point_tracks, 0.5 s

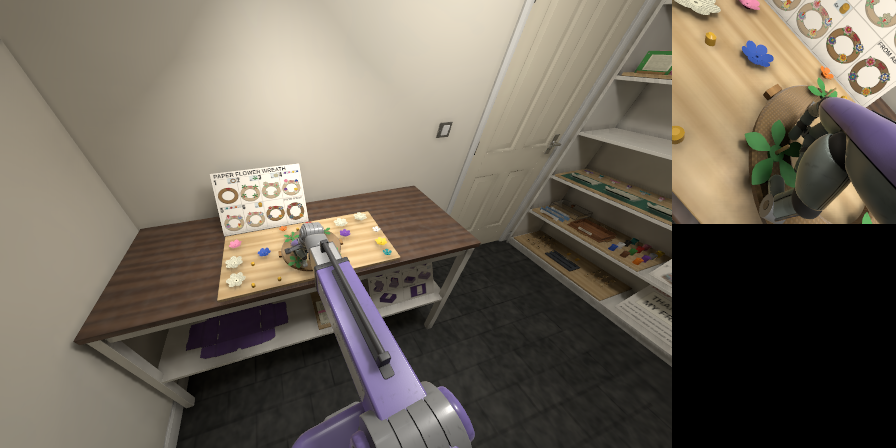R -152 153 929, 0 85 53, -53 -45 72, 25, tips 16 17 106, 16 79 105, 6 36 87, -9 31 78, -18 32 70. Base. Camera 735, 0 -78 -62
0: (295.6, 236.4, 0.865)
1: (300.7, 263.1, 0.912)
2: (296.2, 256.9, 0.945)
3: (0.016, 0.017, 0.106)
4: (0.016, 0.079, 0.105)
5: (0.006, 0.036, 0.087)
6: (-0.009, 0.031, 0.078)
7: (-0.018, 0.032, 0.070)
base: (0.000, 0.000, 0.000)

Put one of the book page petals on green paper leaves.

0: (294.6, 229.1, 0.842)
1: (299.9, 256.9, 0.889)
2: (295.3, 250.8, 0.922)
3: (0.015, 0.018, 0.107)
5: (0.006, 0.036, 0.086)
7: (-0.018, 0.032, 0.071)
